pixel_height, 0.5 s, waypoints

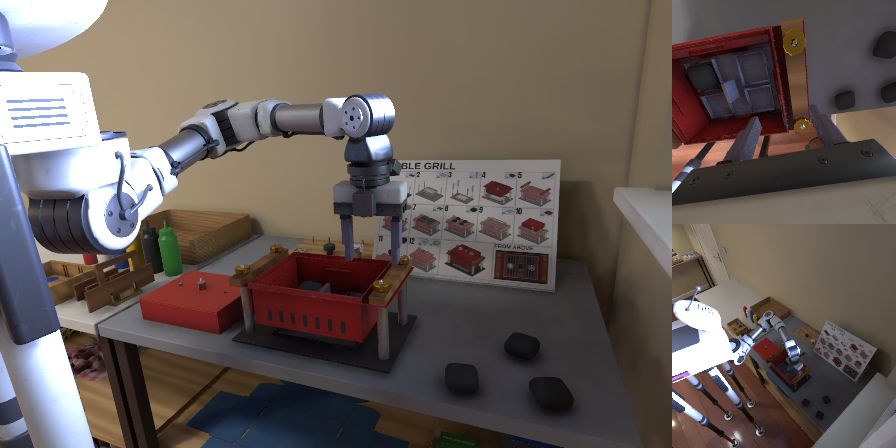R 45 246 657, -1 100 1, 94 1 -34, 68. Base. Camera 423, -2 28 96, 100 6 0

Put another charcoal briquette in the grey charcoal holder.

R439277168500494499500 B500500500
